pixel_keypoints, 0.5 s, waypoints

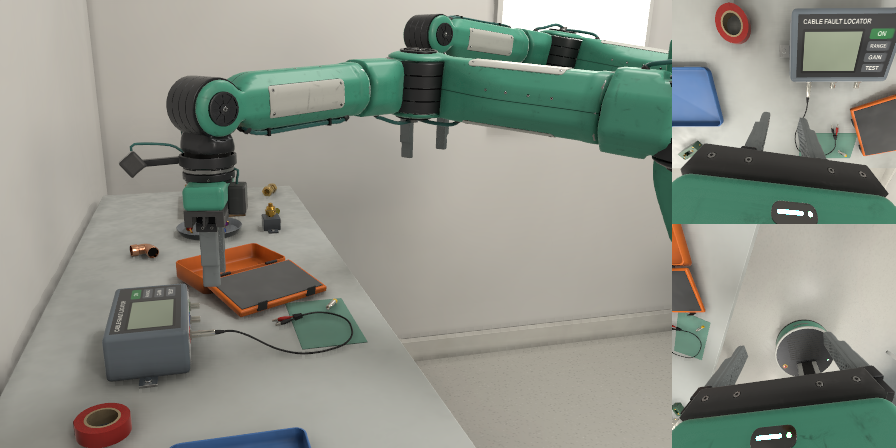R 172 -149 1219, 1 96 28, 65 -22 73, 110. L -157 59 815, 0 96 28, -4 -28 96, 40. Camera 441, 0 -96 -28

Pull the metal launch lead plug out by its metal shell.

R589289500568391500605378500 L369474569374587564374611570
